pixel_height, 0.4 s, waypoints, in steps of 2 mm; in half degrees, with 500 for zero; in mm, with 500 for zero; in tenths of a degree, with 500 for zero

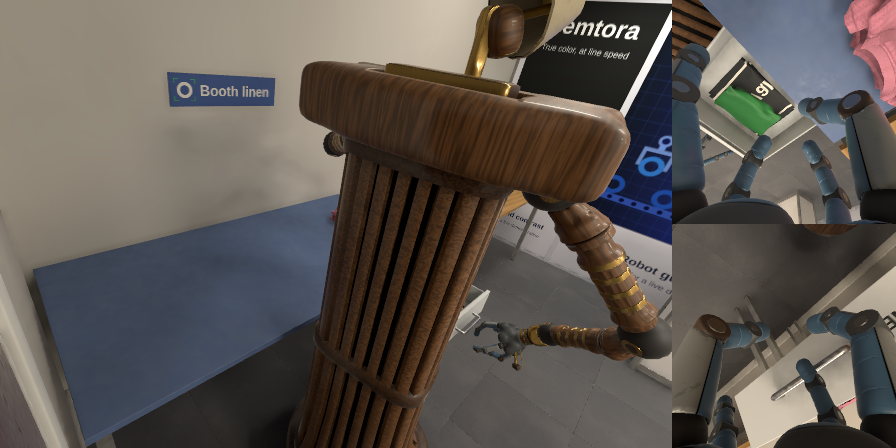R 772 1024 1041, -46 74 49, -51 -67 54, 54, tips 0 -37 179, 50 0 179, 0 37 179, -129 0 171. L 463 669 1380, 0 100 0, -73 0 69, 55, tips 0 37 179, 116 0 177, 0 -37 179, -50 0 179. Base. Camera 1703, 7 47 88, 99 -14 0

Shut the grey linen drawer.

R481342338499500500501i500500500m500500500r500500500 L414221517500499500499t500500500i500500500m500500500r500500500 B500500500
